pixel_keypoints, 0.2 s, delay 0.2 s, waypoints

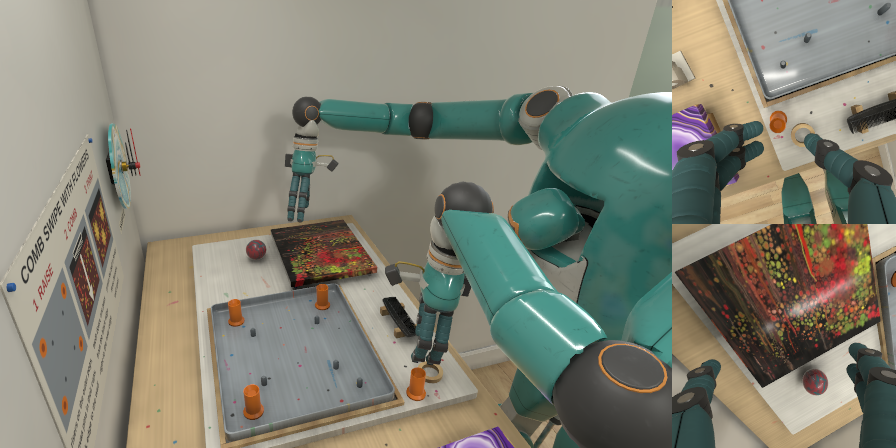R -87 -38 1143, -9 96 26, -10 25 -96, 126, tips 0 -75 145, 12 74 147, -12 74 146. L 136 183 718, -14 87 48, 9 -47 88, 41, tips 0 30 146, 12 -29 146, -12 -29 147. Base. Camera 613, 1 -89 -46

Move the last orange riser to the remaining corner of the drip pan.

R465413523469474521457494525t500500500i500500500m500500500 L604580500584655497587692503t500500500i500500500m500500500 B500500500
